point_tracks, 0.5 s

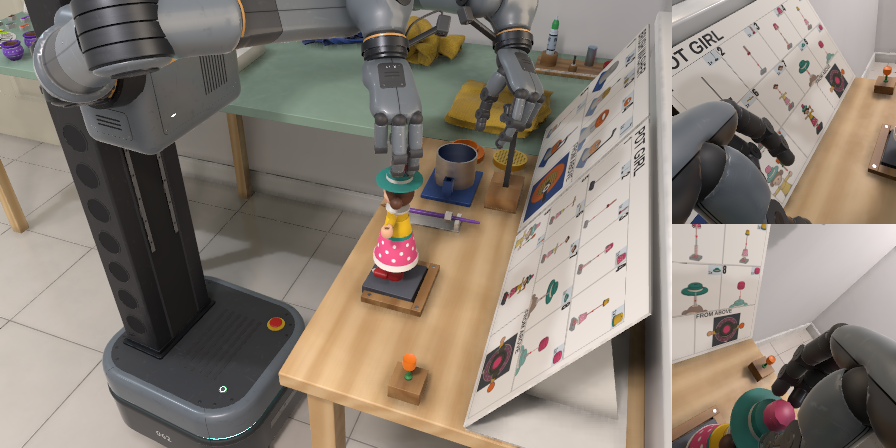R 92 -93 850, 2 80 59, 8 59 -80, 32, tips 16 22 123, 26 71 125, 6 71 124, -13 40 63. L 265 -155 1007, -32 85 43, -44 -53 72, 30, tips 17 -14 124, 26 -78 125, 6 -44 75, -13 -41 66. Base. Camera 680, -3 -80 -60
0: (403.7, 76.8, 0.779)
1: (396.8, 148.2, 0.871)
2: (403.0, 166.6, 0.829)
3: (0.016, 0.022, 0.123)
4: (0.026, 0.071, 0.125)
5: (0.006, 0.071, 0.124)
6: (-0.013, 0.040, 0.063)
10: (525.5, 62.0, 0.956)
11: (483.6, 124.5, 1.025)
12: (502.4, 137.0, 0.989)
13: (0.017, -0.014, 0.124)
14: (0.026, -0.078, 0.125)
15: (0.006, -0.044, 0.075)
16: (-0.013, -0.041, 0.066)
base: (0.000, 0.000, 0.000)

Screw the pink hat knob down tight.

0: (402.7, 77.3, 0.778)
1: (383.1, 152.2, 0.863)
2: (414.9, 162.8, 0.837)
3: (0.016, 0.021, 0.123)
4: (0.025, 0.071, 0.125)
6: (-0.013, 0.041, 0.067)
10: (525.2, 61.8, 0.956)
11: (483.2, 124.2, 1.025)
12: (502.3, 136.8, 0.989)
14: (0.027, -0.078, 0.125)
